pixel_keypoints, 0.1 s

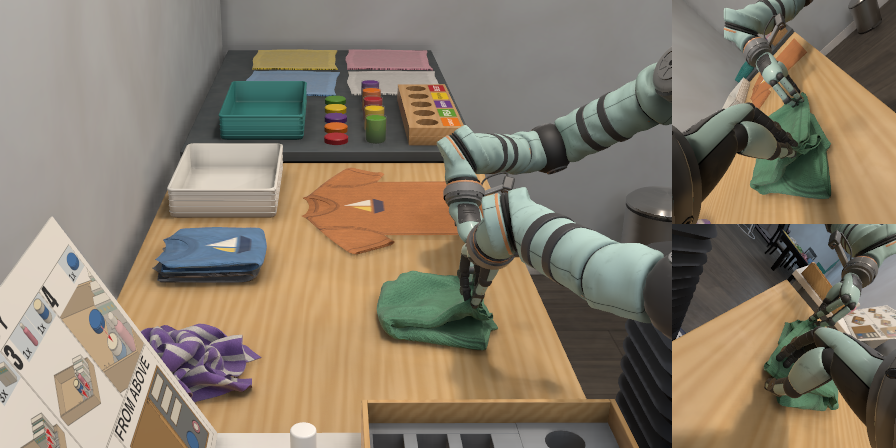R 215 82 1424, 0 95 30, -4 30 -95, 28, tips 13 19 105, 18 59 106, 3 60 105. L 198 103 1280, -2 87 49, 26 48 -84, 0, tips 9 -33 105, 18 -39 104, 3 -43 106. Base. Camera 662, 0 -92 -40

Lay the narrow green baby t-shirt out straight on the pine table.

R638472502633573502636589502t500500500i500500500m501501499 L646497500t509461478i497522487m501514492 B500500500
